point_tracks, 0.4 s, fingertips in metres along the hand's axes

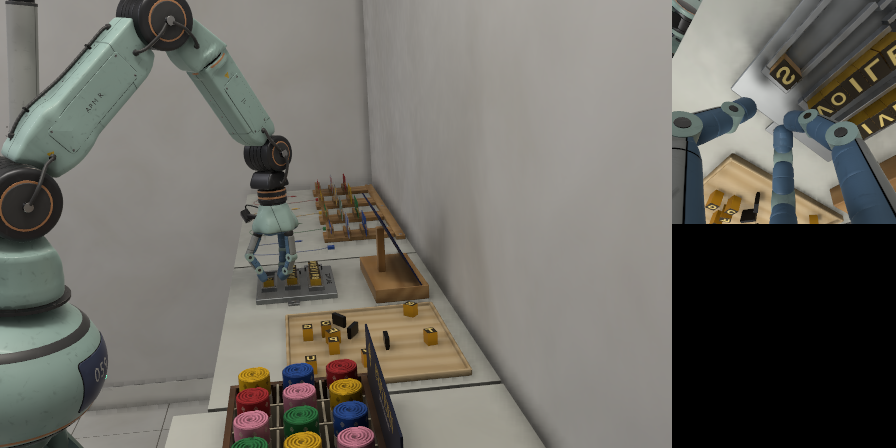R -117 102 1484, 8 97 22, 95 -14 28, 19, tips 0 -35 147, 8 4 147, -7 3 147. Base. Camera 1326, -6 -96 -25
0: (273.4, 215.7, 1.457)
1: (270.2, 273.1, 1.478)
2: (288.1, 270.0, 1.489)
3 thumb: (0.000, -0.035, 0.147)
4 index: (0.008, 0.004, 0.147)
5 middle: (-0.007, 0.003, 0.147)
base: (0.000, 0.000, 0.000)

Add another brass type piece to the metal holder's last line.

0: (293.7, 227.9, 1.351)
1: (293.9, 290.5, 1.366)
2: (305.5, 284.1, 1.396)
4 index: (0.007, 0.004, 0.146)
5 middle: (-0.006, 0.003, 0.147)
